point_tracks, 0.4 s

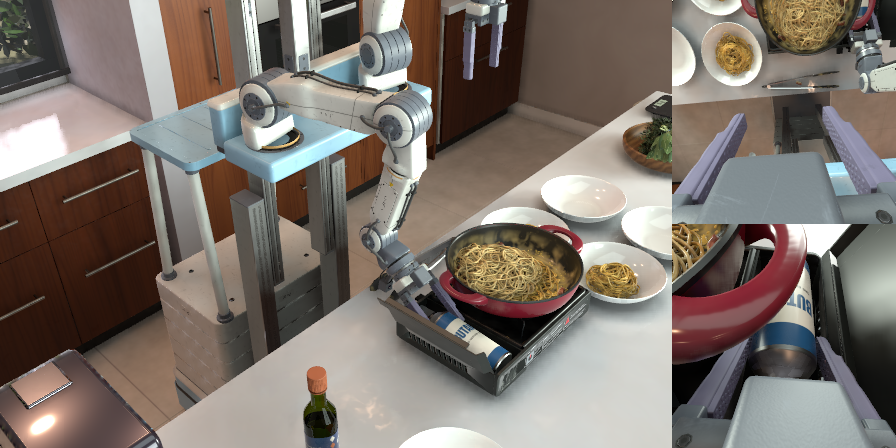R 236 217 1481, 59 79 -16, -71 41 -57, 65. L 302 -327 1457, 4 83 55, -71 41 -57, 80. Camera 1081, -4 -83 -55
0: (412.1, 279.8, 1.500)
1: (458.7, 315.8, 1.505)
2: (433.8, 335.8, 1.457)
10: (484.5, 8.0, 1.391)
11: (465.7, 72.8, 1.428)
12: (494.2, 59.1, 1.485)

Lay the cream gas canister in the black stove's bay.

0: (412.1, 279.6, 1.499)
1: (459.2, 315.1, 1.506)
2: (433.4, 335.9, 1.455)
10: (484.5, 8.0, 1.391)
11: (465.8, 72.9, 1.428)
12: (494.3, 59.2, 1.485)
